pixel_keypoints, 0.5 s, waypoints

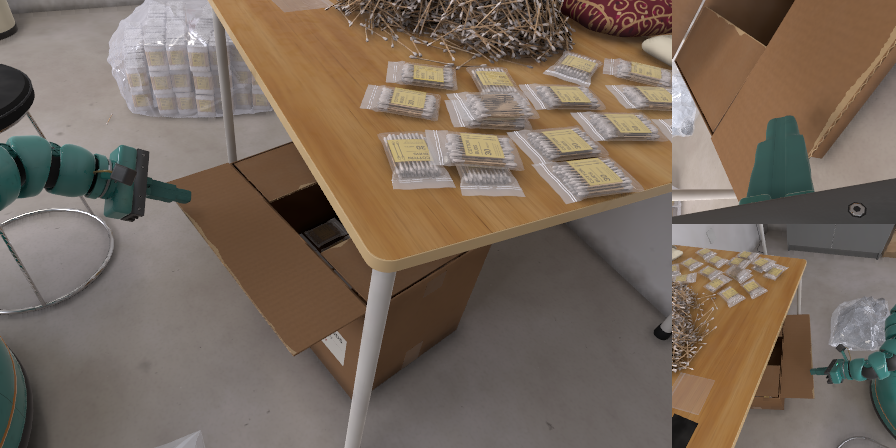R -269 -48 831, 71 17 68, 3 96 -27, 0. Camera 900, 6 -72 -69

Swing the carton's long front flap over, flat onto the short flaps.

R248442559316454557317467554
